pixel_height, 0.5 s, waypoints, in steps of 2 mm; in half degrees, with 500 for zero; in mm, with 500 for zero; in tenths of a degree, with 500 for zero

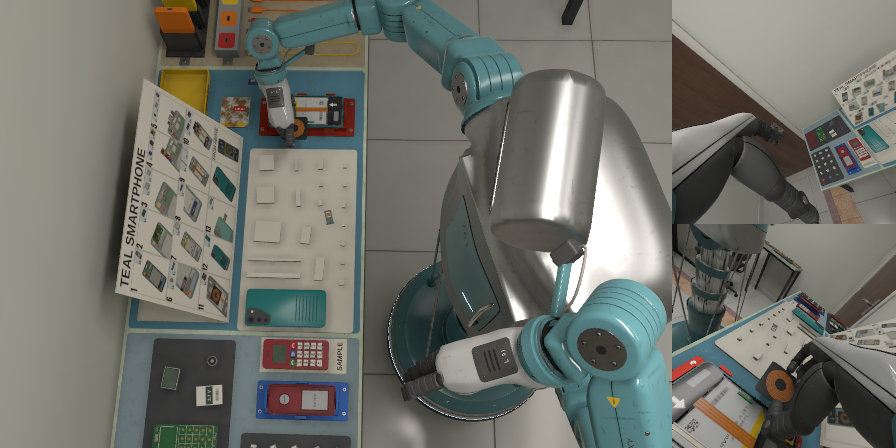R -144 1418 692, 14 99 0, 1 0 -100, 29, tips 16 17 107, 16 78 108, 6 44 65. L 111 813 100, 0 100 0, 97 0 24, 96, tips 15 12 123, 21 -106 124, 4 -106 125. Base. Camera 2296, -3 95 32, 100 4 0

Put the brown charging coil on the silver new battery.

R305107432500500499485t500504499i501495499m500500500 L462369742
